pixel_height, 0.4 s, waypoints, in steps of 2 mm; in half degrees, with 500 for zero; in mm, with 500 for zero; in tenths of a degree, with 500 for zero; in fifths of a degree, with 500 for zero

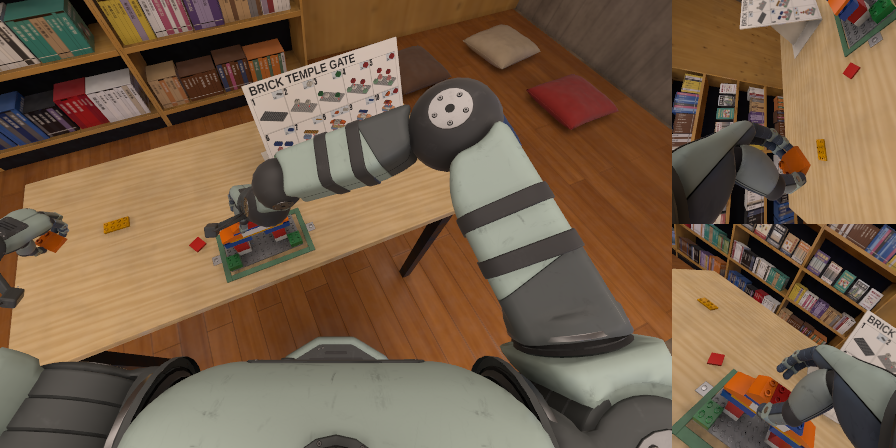R -207 547 306, -30 95 -10, -38 -2 93, 45, tips 13 10 105, 20 67 106, 5 68 105, -8 34 54. L -540 501 231, -39 91 15, -35 1 -94, 26, tips 13 -19 104, 20 -58 106, 5 -58 105, -8 -36 47. Base. Head 0 62. Camera 1422, 0 88 47, 100 0 0

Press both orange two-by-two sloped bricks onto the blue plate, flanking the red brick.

R280208448501507496499t500501500i500500500m500500500r500499502 L095228458499485501485t502476492i499513497m499512496r500500500
